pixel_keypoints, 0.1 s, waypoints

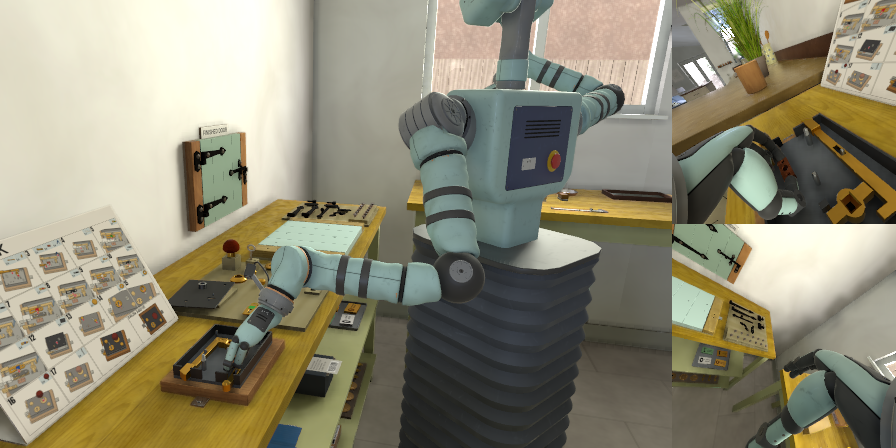R 496 -362 1587, -2 96 26, -60 -22 77, 81, tips 13 -10 103, 18 89 104, 3 90 105. L -178 246 820, -41 86 31, 23 -23 95, 12, tips 15 -22 90, 15 -56 92, 5 -37 56. Base. Camera 478, 2 -96 -27

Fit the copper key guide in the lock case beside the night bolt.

R648284500657340500633338500 L421628501400704499393716505t499498499i500503499m500500500
